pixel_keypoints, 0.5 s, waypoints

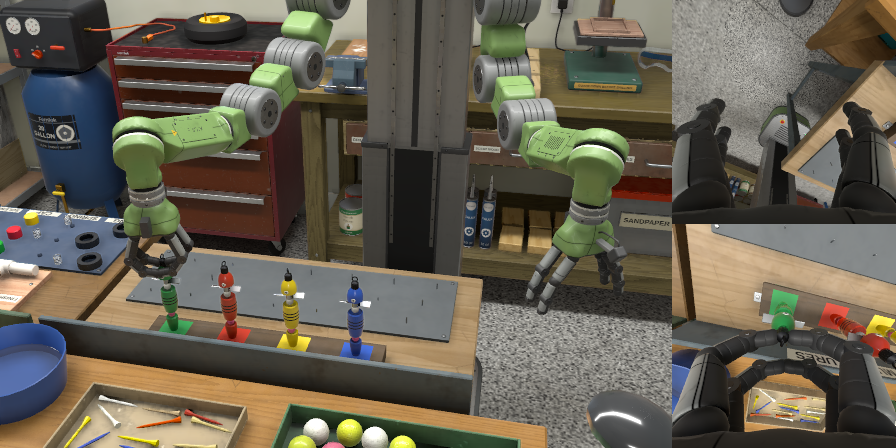R -317 88 1277, 3 87 50, 100 -3 0, 6, tips 19 -11 131, 18 11 130, -18 5 131, -18 -5 130. L 409 117 1202, 3 87 50, -95 18 -26, 126, tips 18 74 147, 18 -74 147, -18 -74 147, -18 74 147. Base. Camera 871, -2 -87 -50

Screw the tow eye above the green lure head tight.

R307479509316561515319568502t500515490i500479486m500478484r500522485 L746509500699612500772586500 B500500500
